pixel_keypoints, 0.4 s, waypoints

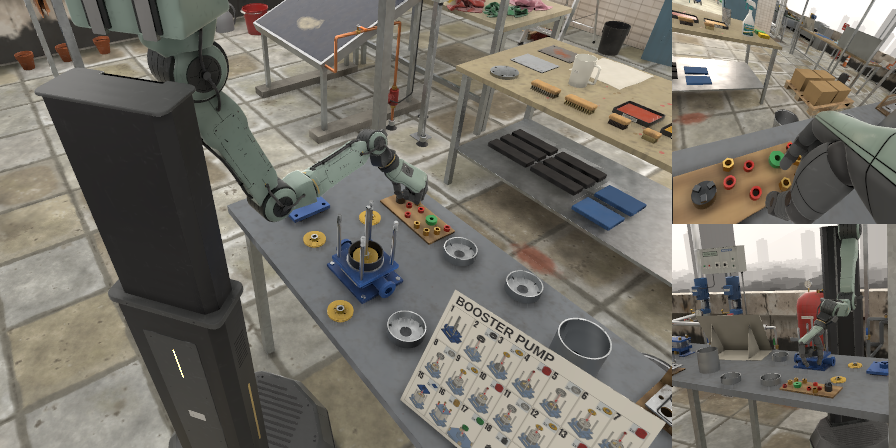R 232 -88 1543, 4 57 82, 96 21 -19, 20, tips 20 28 149, 20 83 150, 8 52 89, -14 49 80. Base. Camera 1049, 0 -76 -65

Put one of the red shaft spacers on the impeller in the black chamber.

R574429510566463509576467510t499501500i500499500m500500500 B500500500
